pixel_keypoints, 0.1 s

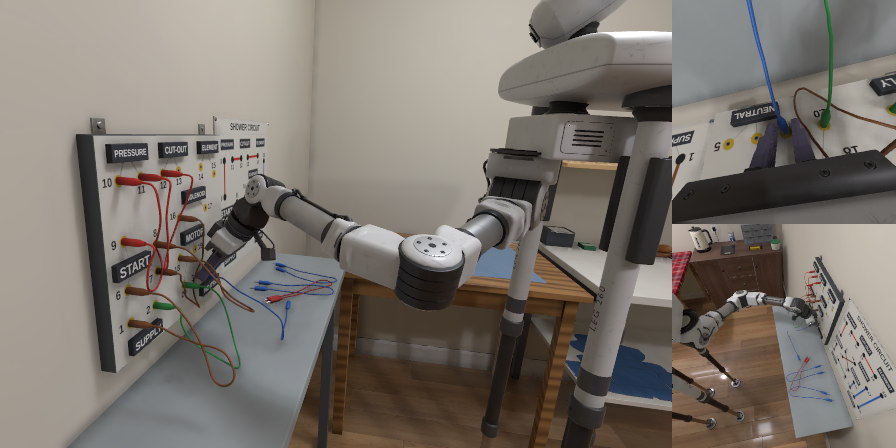R -278 104 800, -62 74 26, -14 23 -96, 21. Base. Camera 1247, 6 -97 -24

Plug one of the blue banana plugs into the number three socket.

R403509499 B500500500
